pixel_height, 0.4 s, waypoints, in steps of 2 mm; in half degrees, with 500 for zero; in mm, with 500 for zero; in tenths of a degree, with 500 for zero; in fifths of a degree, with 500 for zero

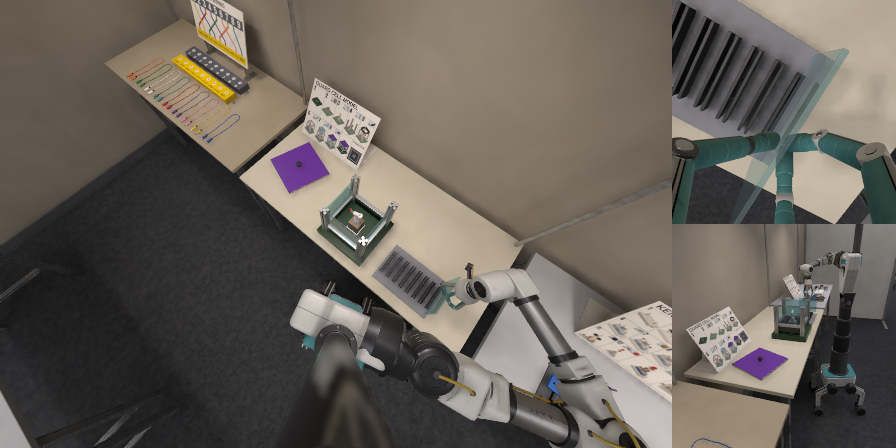R 434 988 82, 0 100 -1, 76 0 -65, 1, tips 0 -10 199, 4 3 199, -4 3 199. Base. Head 24 69. Camera 1992, -1 93 36, 100 1 0

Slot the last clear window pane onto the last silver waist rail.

R451284547500513499507t500513495i485491493m516490492
